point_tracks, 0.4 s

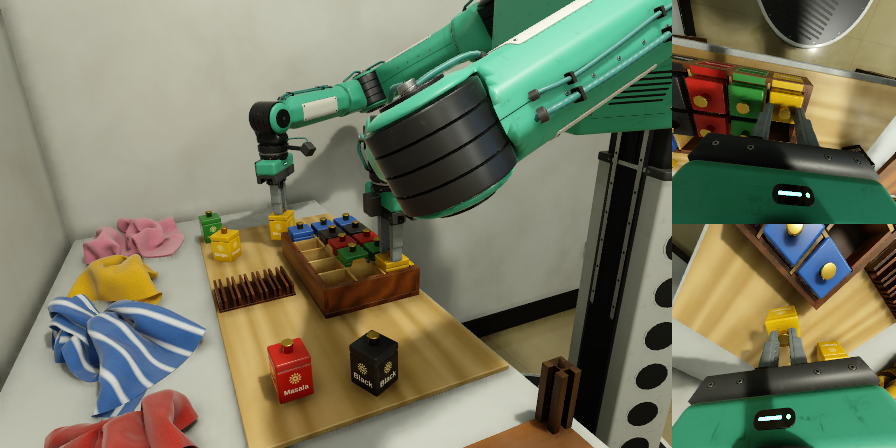R -132 -38 1029, 6 93 36, -27 36 -89, 15. L 100 48 799, 6 93 35, 35 31 -88, 32. Base. Camera 1187, -6 -93 -35
0: (273.6, 156.7, 0.987)
1: (282.0, 204.5, 1.045)
2: (276.3, 209.3, 1.014)
10: (388.4, 186.3, 0.756)
11: (396.2, 254.7, 0.776)
12: (383.1, 244.3, 0.822)
base: (0.000, 0.000, 0.000)

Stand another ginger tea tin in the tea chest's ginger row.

0: (277.2, 126.5, 0.935)
1: (284.3, 179.5, 0.987)
2: (281.5, 181.9, 0.969)
10: (388.6, 184.4, 0.755)
11: (396.4, 252.9, 0.775)
12: (383.3, 242.6, 0.821)
